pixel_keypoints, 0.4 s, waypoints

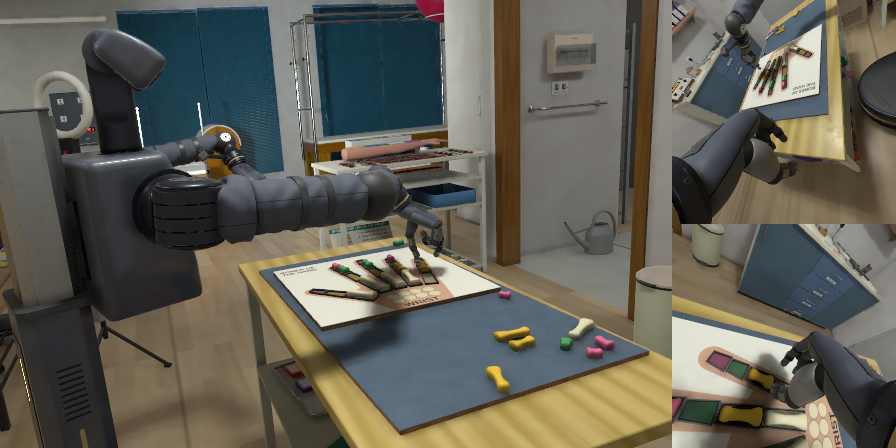R 226 71 1343, 8 97 25, 99 -7 -8, 19, tips 15 23 124, 15 71 125, 6 43 72, -10 41 62, -22 39 57. L -254 -47 1615, 8 97 23, -79 -8 61, 20, tips 15 -23 125, 15 -71 126, 7 -44 74, -10 -41 66, -21 -39 60. Base. Camera 463, -8 -97 -23

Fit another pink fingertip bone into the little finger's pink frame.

R616481403609555419629557404t500501500i500500500m500500502r500499503l501500503 L411416500412475498419476501t500500500i499499500m500500500r500500500l500500500 B500500500
